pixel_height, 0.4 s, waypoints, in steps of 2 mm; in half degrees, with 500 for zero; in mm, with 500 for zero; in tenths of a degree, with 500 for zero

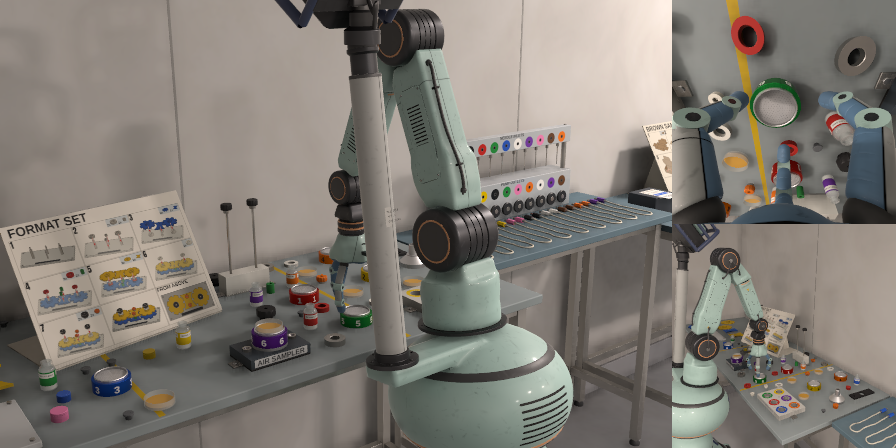R 22 631 1625, -1 100 -1, -100 -1 -8, 88, tips 0 -52 147, 45 26 147, -45 26 146. Base. Camera 1539, -1 27 96, 100 2 0

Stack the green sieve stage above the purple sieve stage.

R354299450501500499501t500500500i501500500m500500500 B500500500
